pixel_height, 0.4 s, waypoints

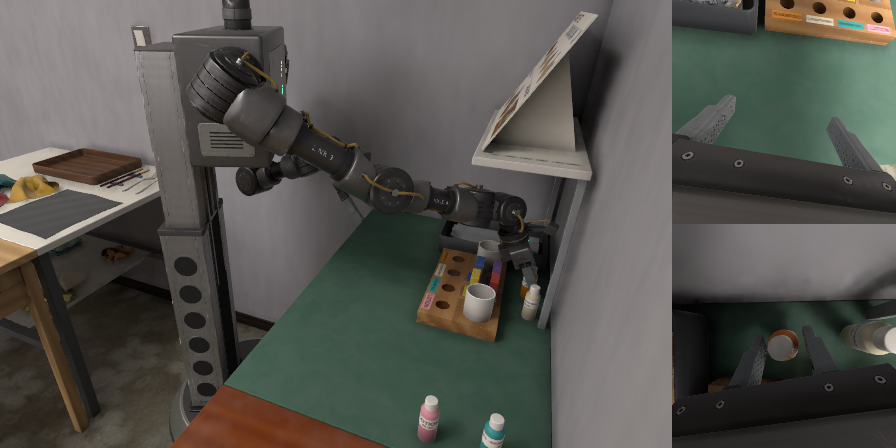R 495 616 916, 45 89 -9, -20 0 -98, 44. L 103 545 1169, 55 75 -36, -54 0 -84, 110. Base. Camera 668, 1 45 89, 100 -1 0

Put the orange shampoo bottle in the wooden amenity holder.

R529278052500500499495 L368209122500500500500 B500500500
